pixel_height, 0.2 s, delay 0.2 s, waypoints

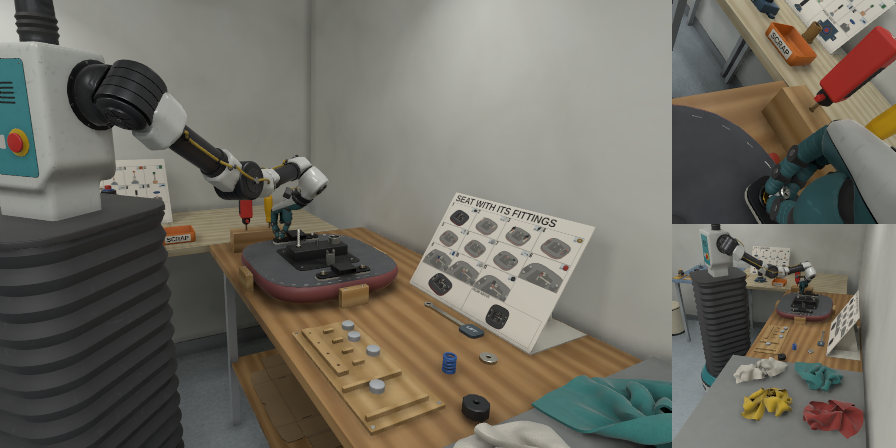R -176 400 1353, -9 100 3, -83 -9 55, 0, tips 15 40 124, 24 53 125, 6 54 124, -10 41 61, -21 40 55. Base. Camera 473, 0 26 97, 100 -2 0

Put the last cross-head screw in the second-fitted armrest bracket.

R279234071499500499513t500491500i501509500m500509501r500500502l500500502 B500500500
